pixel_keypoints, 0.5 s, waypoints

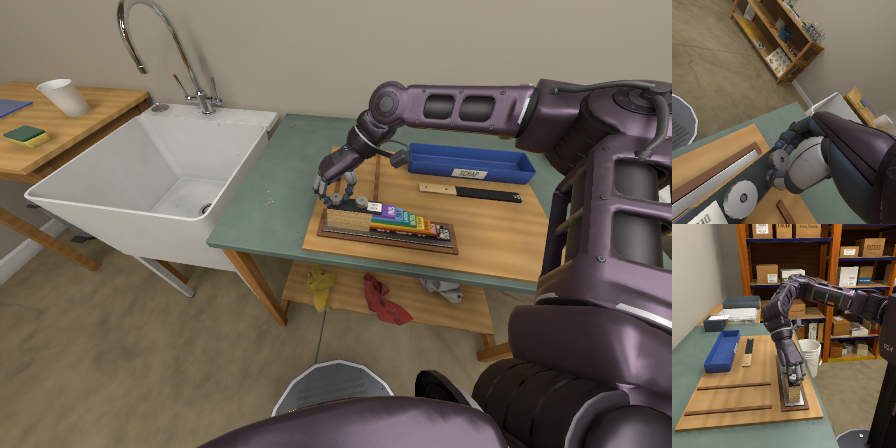R 1 -57 485, 1 62 79, -98 17 -12, 27, tips 13 20 105, 21 58 105, 6 60 106, -8 35 47, -18 35 43. Base. Camera 1304, 0 -62 -79

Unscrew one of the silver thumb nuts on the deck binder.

R499387498510468471490453523t500500500i499501500m500501500r500499506l501497505 B500500500
